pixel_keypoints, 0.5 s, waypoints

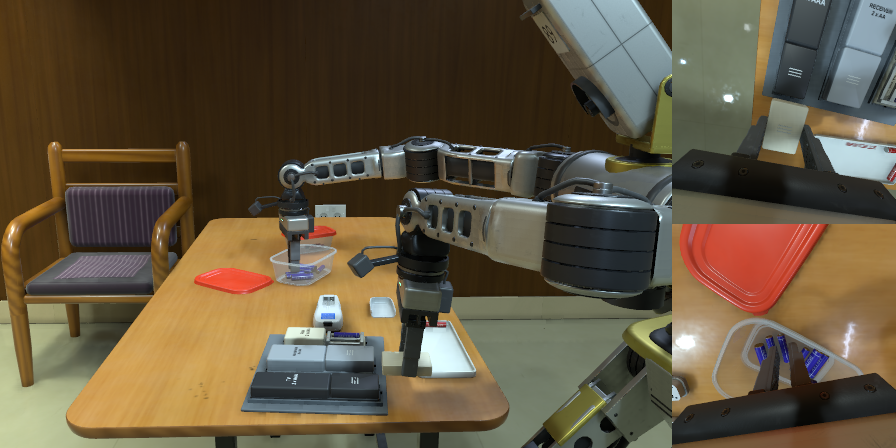R -96 94 1374, 0 97 23, -26 -22 94, 14. L 100 186 833, -10 97 24, 4 -23 97, 45. Base. Camera 438, 0 -97 -23

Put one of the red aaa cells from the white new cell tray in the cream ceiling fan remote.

R459466491461547491458541492 L582576500569685495572713506 B500500500
